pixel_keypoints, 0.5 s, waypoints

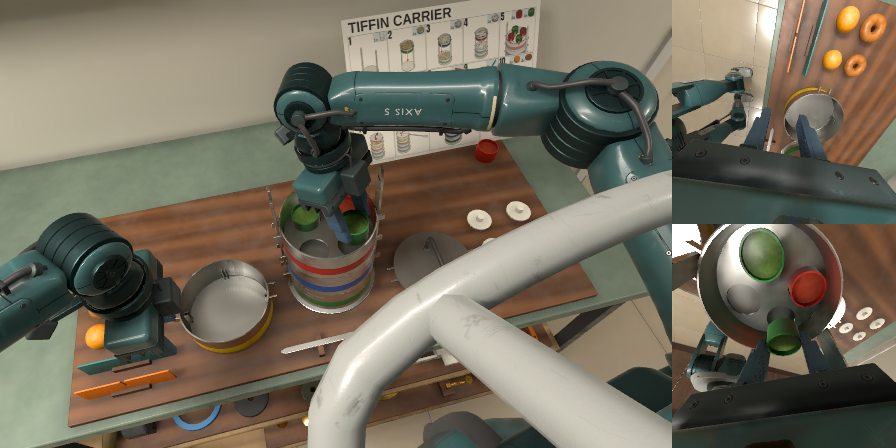R 24 -4 638, 28 66 70, 52 -72 46, 44. L -223 142 574, 2 55 84, -23 -81 54, 36. Base. Camera 748, -2 -55 -83

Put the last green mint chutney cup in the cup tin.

R492429552506535549524494541 L292604501 B500500500
